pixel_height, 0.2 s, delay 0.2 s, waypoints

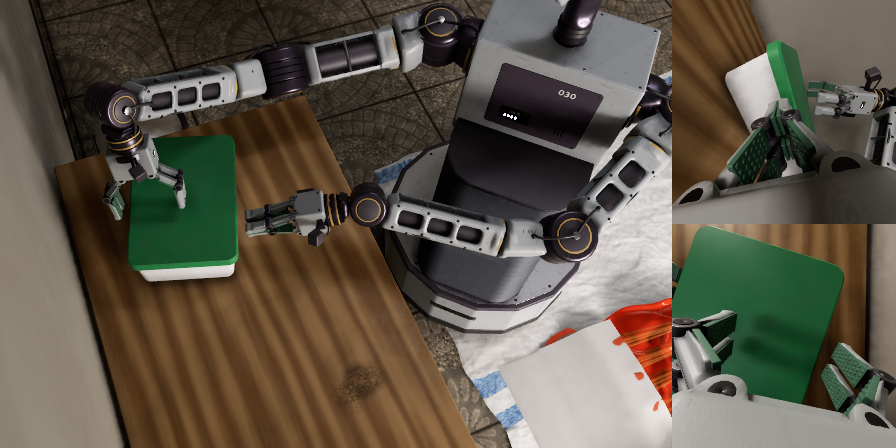R -295 1245 724, 19 92 -35, -98 15 -15, 112. L -96 1272 709, -97 21 -9, -21 -98 -2, 0. Camera 1362, 5 87 49, 100 -5 0

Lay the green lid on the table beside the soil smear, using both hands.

R160207115500500499500 L245222086500500501501
